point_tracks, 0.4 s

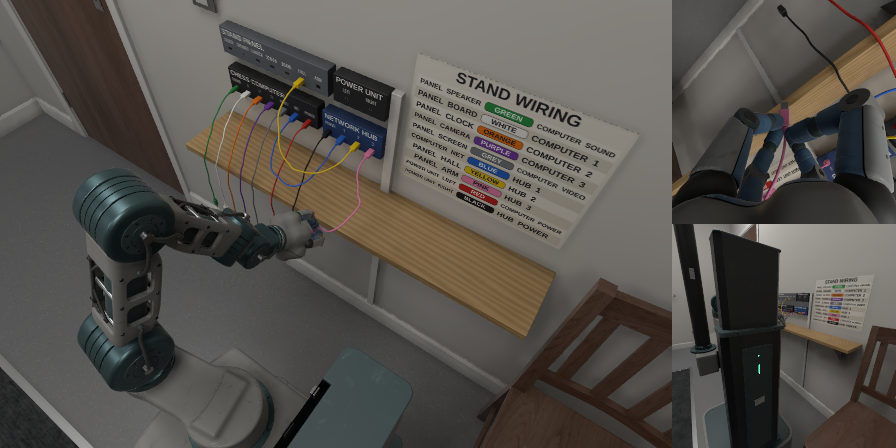R -60 19 1079, 42 -8 90, 29 -93 -22, 9, tips 0 -13 157, 21 0 125, 0 14 160, -14 0 161. Base. Camera 1693, 0 -61 -80
0: (284.1, 236.0, 0.970)
1: (308.5, 236.3, 1.082)
2: (311.8, 225.2, 1.076)
3: (0.000, -0.013, 0.157)
4: (0.021, 0.000, 0.125)
5: (0.000, 0.014, 0.160)
6: (-0.014, 0.000, 0.161)
base: (0.000, 0.000, 0.000)

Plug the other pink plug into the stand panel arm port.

0: (271.1, 187.0, 0.914)
1: (297.2, 188.0, 1.026)
2: (303.9, 183.9, 1.017)
5: (0.000, 0.008, 0.158)
6: (-0.006, 0.000, 0.157)
